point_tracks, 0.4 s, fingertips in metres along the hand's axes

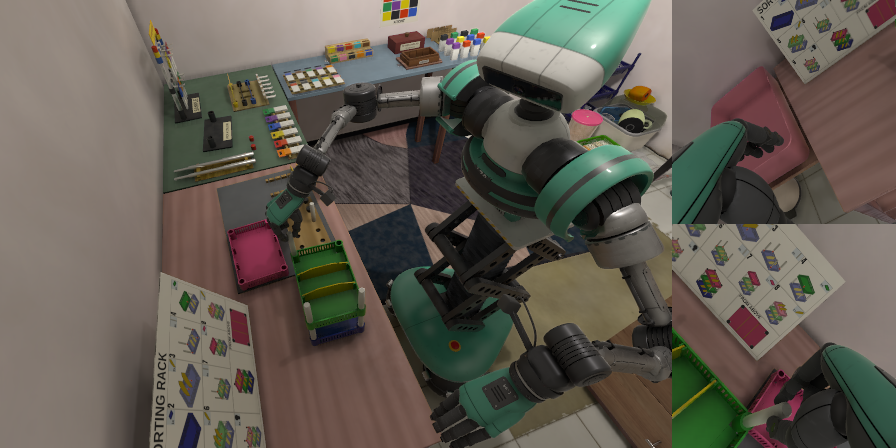R -124 32 892, 5 64 77, -86 42 -29, 5, tips 15 31 124, 16 57 126, 6 45 64, -10 43 57, -22 42 51. L 230 321 598, 4 65 76, 94 -28 19, 96, tips 15 12 123, 21 -106 124, 4 -106 125, -13 -107 122, -28 -104 102. Base. Camera 907, -4 -65 -76
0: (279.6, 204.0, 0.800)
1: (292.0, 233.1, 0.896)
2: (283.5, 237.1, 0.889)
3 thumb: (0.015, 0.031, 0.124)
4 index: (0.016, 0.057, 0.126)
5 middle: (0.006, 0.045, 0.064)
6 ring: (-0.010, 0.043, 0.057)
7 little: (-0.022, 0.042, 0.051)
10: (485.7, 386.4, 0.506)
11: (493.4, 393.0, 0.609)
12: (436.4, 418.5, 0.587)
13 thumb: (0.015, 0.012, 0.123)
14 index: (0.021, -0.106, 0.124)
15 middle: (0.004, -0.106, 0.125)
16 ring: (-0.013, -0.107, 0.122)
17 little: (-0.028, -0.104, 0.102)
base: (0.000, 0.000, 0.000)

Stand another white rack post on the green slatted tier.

0: (280.0, 205.7, 0.804)
1: (291.5, 234.8, 0.899)
2: (284.6, 238.1, 0.893)
3 thumb: (0.016, 0.040, 0.122)
4 index: (0.017, 0.046, 0.123)
10: (485.7, 386.4, 0.506)
11: (493.5, 393.0, 0.609)
12: (436.4, 418.5, 0.587)
